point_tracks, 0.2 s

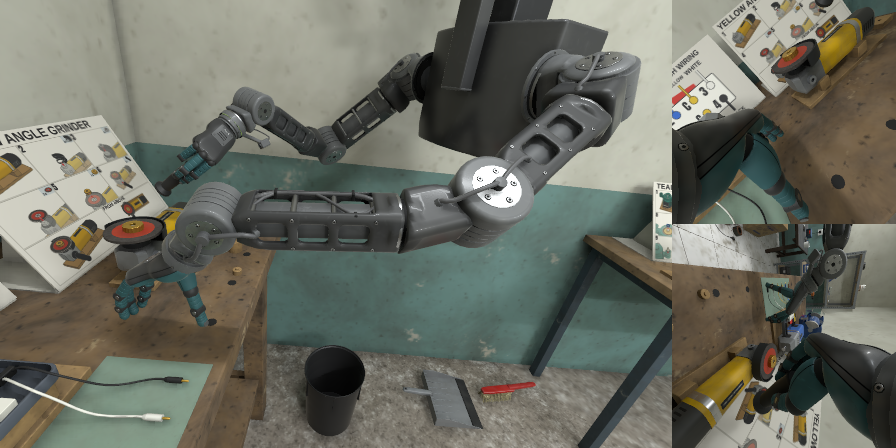R -331 -109 678, -83 52 19, 12 50 -86, 19, tips 15 27 124, 24 59 125, 6 61 126, -10 43 56. L -272 143 511, -9 90 42, 97 18 -17, 96, tips 15 12 123, 21 -106 124, 4 -106 125, -13 -107 122. Base. Camera 427, 10 -90 -43
0: (224.9, 141.3, 0.655)
1: (185.2, 169.9, 0.694)
2: (180.0, 176.3, 0.661)
3: (0.015, 0.027, 0.124)
4: (0.024, 0.059, 0.125)
5: (0.006, 0.061, 0.126)
6: (-0.010, 0.043, 0.056)
10: (158.1, 246.8, 0.460)
11: (200.5, 318.5, 0.501)
12: (138.2, 302.5, 0.520)
13: (0.015, 0.012, 0.123)
14: (0.021, -0.106, 0.124)
15: (0.004, -0.106, 0.125)
16: (-0.013, -0.107, 0.122)
base: (0.000, 0.000, 0.000)

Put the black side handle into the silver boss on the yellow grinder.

0: (238.7, 156.2, 0.632)
1: (188.3, 175.9, 0.654)
2: (187.0, 183.0, 0.638)
3: (0.016, 0.047, 0.118)
4: (0.022, 0.050, 0.122)
5: (0.005, 0.051, 0.121)
6: (-0.010, 0.042, 0.057)
10: (158.0, 246.7, 0.460)
11: (200.5, 318.5, 0.501)
12: (138.1, 302.4, 0.520)
